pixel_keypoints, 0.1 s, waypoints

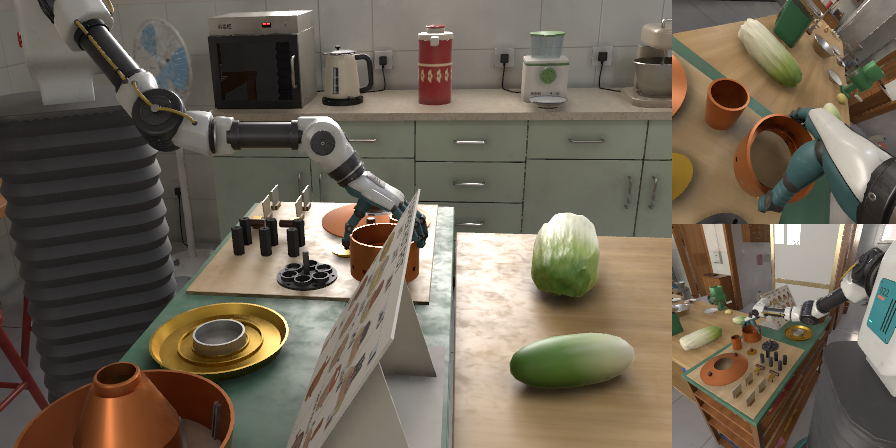R 91 28 1249, 4 93 36, 99 1 -13, 96, tips 16 -23 117, 22 117 118, 3 116 120, -13 113 118, -28 107 100. Base. Camera 567, -4 -93 -36

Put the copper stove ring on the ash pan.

R541404481512499477574496487t497525507i499479507m500489502r501495502l500500500 B501501500
